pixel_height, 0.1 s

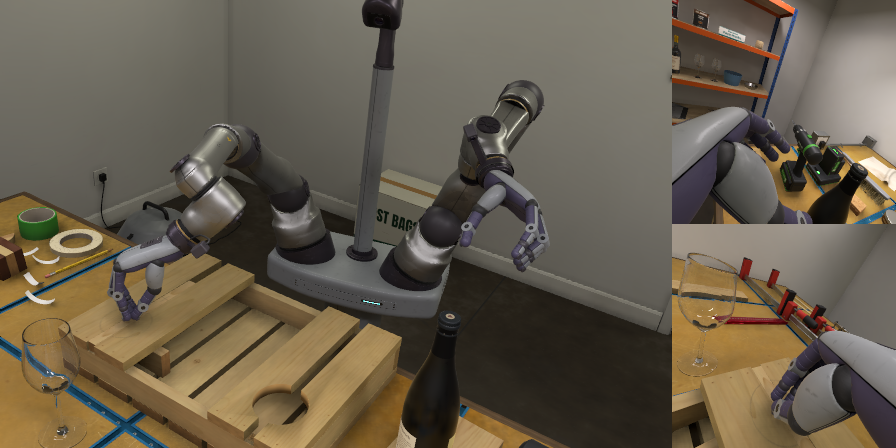R -308 681 914, -13 97 -22, -98 -16 -9, 0, tips 16 46 135, 23 60 138, 6 56 137, -12 56 134. L 287 466 860, -46 56 -69, -78 11 61, 72, tips 16 -7 137, 27 -96 138, 5 -96 138, -16 -96 134. Camera 800, 4 46 89, 100 -8 0

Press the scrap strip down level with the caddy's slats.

R130287158499500499500t499496500i500502501m500505501r500503500 L492245333500500500501t500500500i500500500m500500500r500500500
